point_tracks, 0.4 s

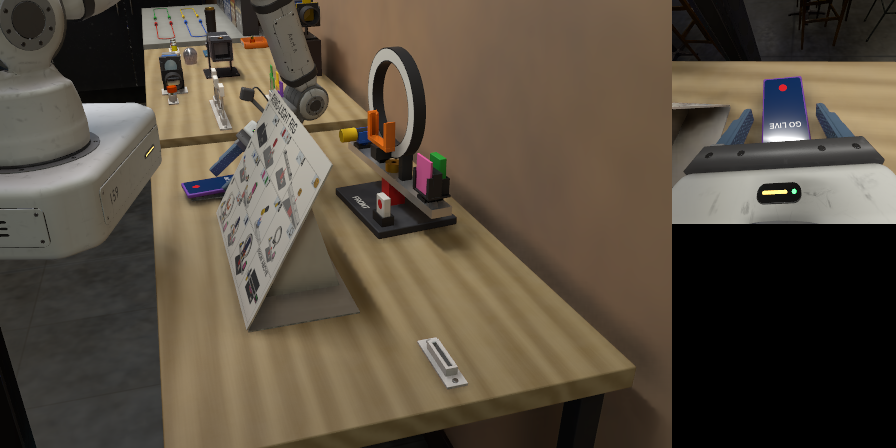R -219 -90 1266, -72 69 -1, -39 -40 83, 91. Base. Camera 1220, -2 -90 -44
0: (266.8, 133.9, 1.267)
1: (229.6, 186.9, 1.220)
2: (215.4, 167.3, 1.312)
base: (0.000, 0.000, 0.000)

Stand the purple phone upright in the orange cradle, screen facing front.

0: (265.7, 135.7, 1.268)
1: (226.1, 185.0, 1.237)
2: (216.7, 172.5, 1.296)
base: (0.000, 0.000, 0.001)
